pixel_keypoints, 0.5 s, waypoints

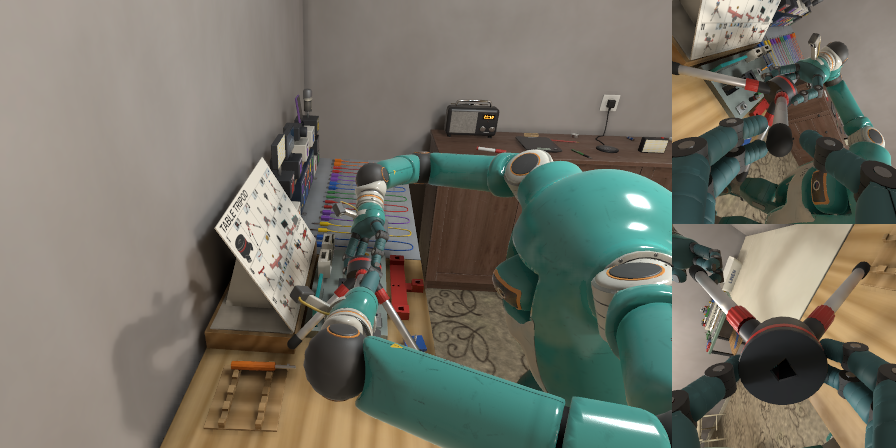R 57 87 886, -11 81 -57, -49 46 74, 56, tips 0 -39 145, 12 35 146, -12 34 146. L 32 110 683, 12 -13 98, 52 -84 -17, 26, tips 0 22 145, 12 -21 146, -12 -21 146. Base. Camera 747, 1 -88 -47

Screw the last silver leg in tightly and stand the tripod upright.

R531490499536554505520573493t500538487i500469490m500469490 L511644501511583505526627497t500500500i500500500m500499500 B500500500
